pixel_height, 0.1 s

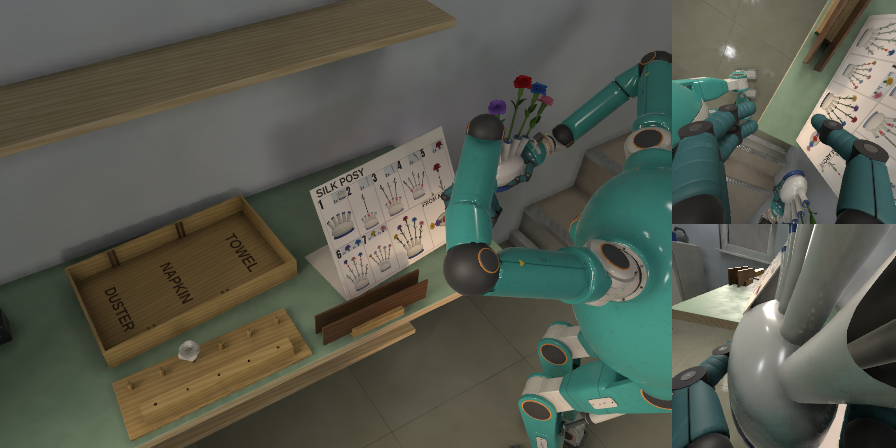R 468 1087 1339, -87 14 -47, -49 -27 83, 86, tips 0 -55 145, 12 48 146, -12 50 146. L 282 905 938, 0 100 0, -84 0 54, 60, tips 0 39 145, 12 -38 147, -12 -38 147. Base. Camera 1159, -1 70 72, 100 1 0

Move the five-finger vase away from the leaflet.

R500167075500500500485t500534496i500474497m500473497 L467219254500500500501t500500500i500500500m500500500 B500498502
